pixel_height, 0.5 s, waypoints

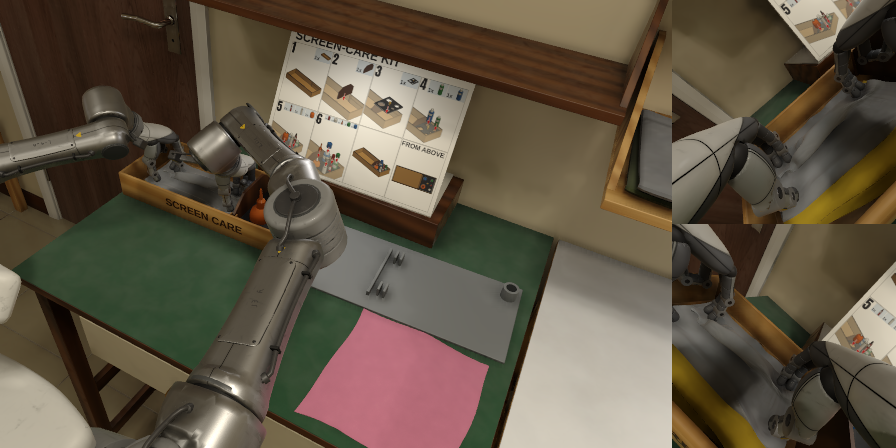R -162 773 965, 1 100 1, 28 -2 96, 43, tips 14 21 134, 25 78 135, 7 81 135, -11 44 71. L -334 774 1047, 1 100 2, -56 2 -83, 36, tips 14 -25 134, 26 -76 136, 7 -79 135, -11 -43 71. Base. Camera 800, 6 65 76, 100 -9 0

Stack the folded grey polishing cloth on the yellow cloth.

R234197025500500500520t498490500i500511500m500511500r500500499 L165170025500500500521t498513500i500492500m500491500 B500500500
